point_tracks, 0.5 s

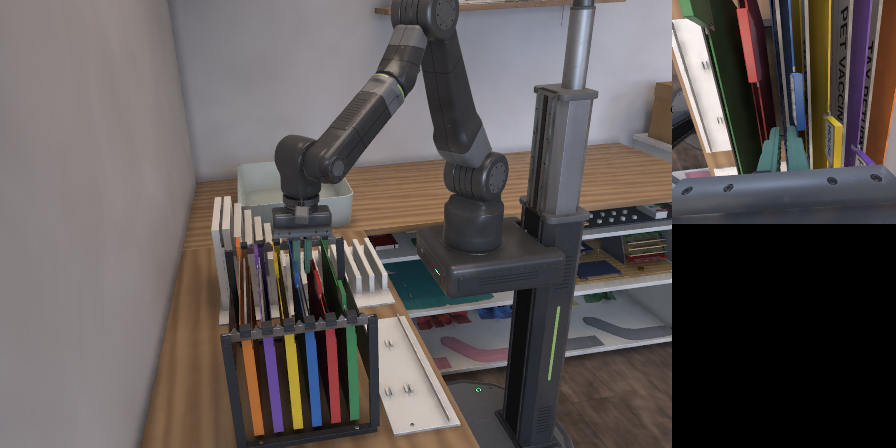R -67 84 1088, -1 92 38, -99 5 -15, 7. Base. Camera 766, -5 -92 -40
0: (300.3, 209.0, 1.042)
1: (308.0, 264.9, 1.090)
2: (294.5, 265.8, 1.086)
base: (0.000, 0.000, 0.000)

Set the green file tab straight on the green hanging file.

0: (309.4, 163.1, 0.974)
1: (328.8, 223.8, 1.026)
2: (293.1, 226.2, 1.016)
